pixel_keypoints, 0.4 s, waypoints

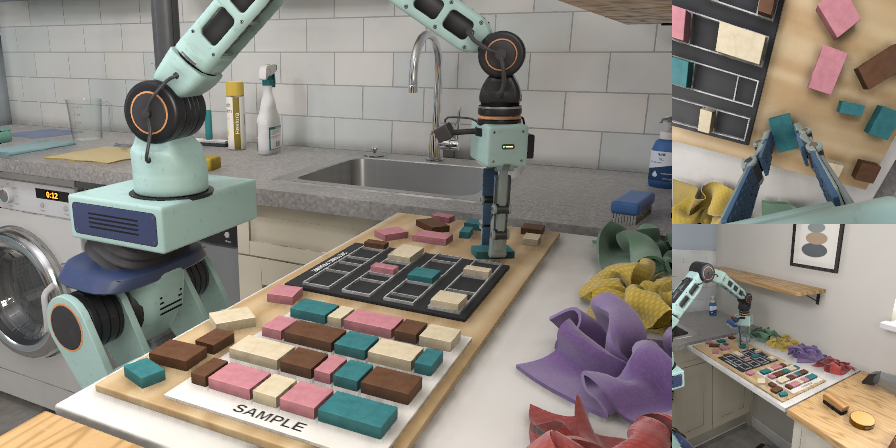R 247 24 1010, 2 97 26, -6 -26 96, 35. Base. Camera 325, 0 -96 -26

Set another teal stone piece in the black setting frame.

R659402498659521501650509496 B500500500
